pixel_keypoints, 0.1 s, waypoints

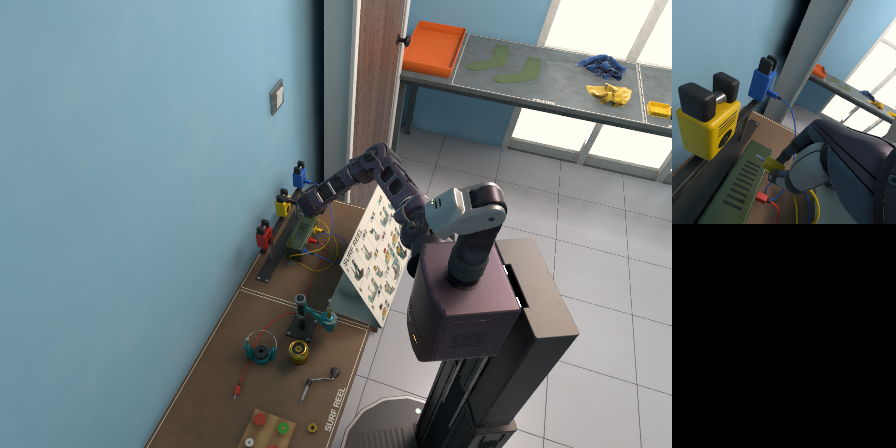R -92 -31 1640, -25 56 79, 43 -67 61, 2, tips 14 29 105, 14 49 106, 6 38 53, -9 36 47, -18 35 42. Base. Camera 1373, 2 -67 -74

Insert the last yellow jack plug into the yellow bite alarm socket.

R480451500471484503473481499t501510497i501490497m500500500r500500500l500500500 B500500500
